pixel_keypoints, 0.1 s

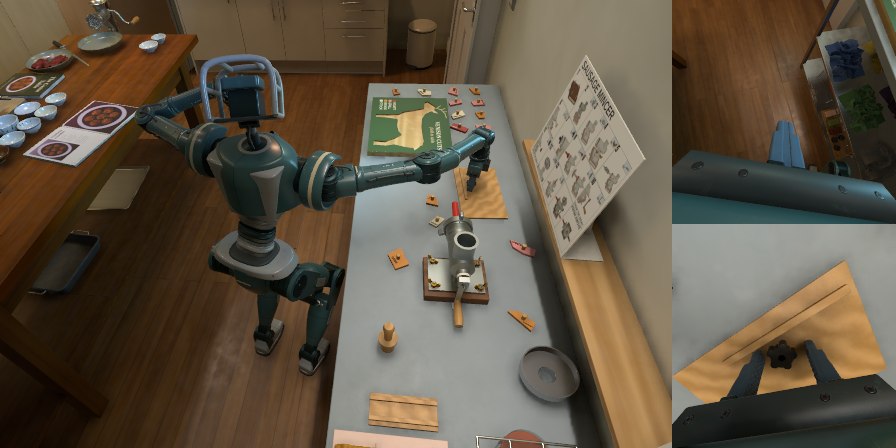R 516 -156 1620, 4 69 72, 40 -67 62, 56. L -346 -442 1730, 32 28 91, 84 37 -40, 0. Base. Camera 1118, -5 -69 -73

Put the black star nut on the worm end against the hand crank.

R640400500633443506635431494 L399312500417339499412336501 B500500500
